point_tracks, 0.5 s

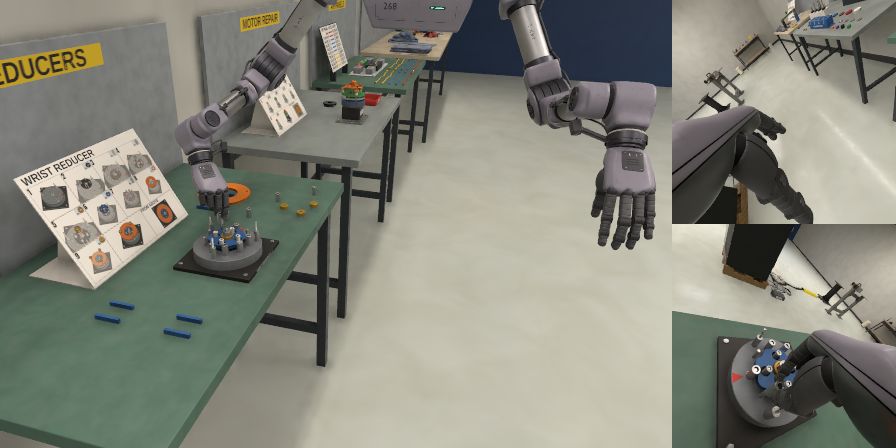R -314 -29 1315, -3 89 46, 57 40 -72, 3, tips 14 33 124, 21 57 126, 5 45 63, -12 42 56, -28 40 51. L 478 2 875, -3 89 46, 25 -44 86, 96, tips 15 12 123, 26 -105 124, 5 -106 125, -16 -106 122, -40 -102 103. Base. Camera 692, 3 -89 -46
0: (214.5, 170.4, 1.260)
1: (216.7, 210.5, 1.323)
2: (220.0, 213.7, 1.307)
3: (0.014, 0.033, 0.124)
4: (0.021, 0.057, 0.126)
5: (0.005, 0.045, 0.063)
6: (-0.012, 0.042, 0.056)
7: (-0.028, 0.040, 0.051)
10: (621.4, 160.9, 0.820)
11: (595.0, 210.8, 0.925)
12: (609.0, 239.4, 0.825)
13: (0.015, 0.012, 0.123)
14: (0.026, -0.105, 0.124)
15: (0.005, -0.106, 0.125)
16: (-0.016, -0.106, 0.122)
17: (-0.040, -0.102, 0.103)
base: (0.000, 0.000, 0.000)

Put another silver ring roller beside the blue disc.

0: (216.9, 174.6, 1.270)
1: (218.1, 214.9, 1.330)
2: (221.0, 217.7, 1.315)
3: (0.017, 0.044, 0.121)
4: (0.020, 0.045, 0.121)
7: (-0.027, 0.040, 0.051)
10: (621.4, 160.9, 0.820)
11: (595.0, 210.7, 0.925)
12: (609.1, 239.4, 0.825)
